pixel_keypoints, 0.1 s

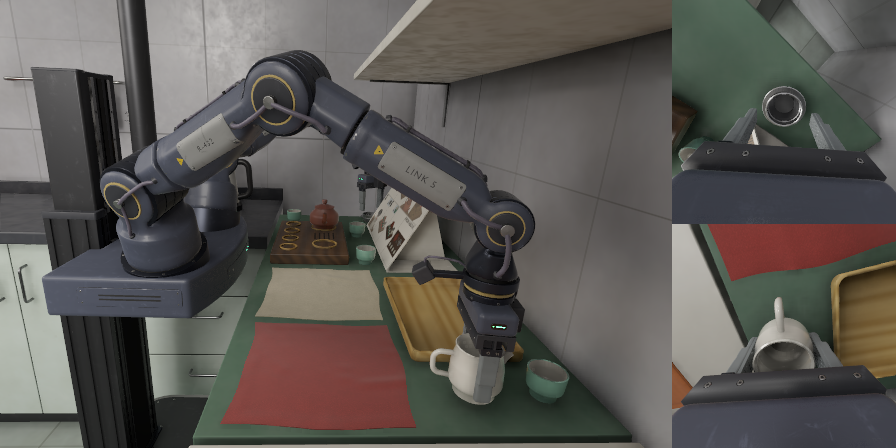R 196 210 540, -4 96 27, 10 -27 96, 71. L 132 -68 1441, -3 96 26, 78 -14 61, 76. Base. Camera 386, 4 -96 -27

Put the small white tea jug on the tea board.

R633562544631700556614652531 L535425500 B500500500
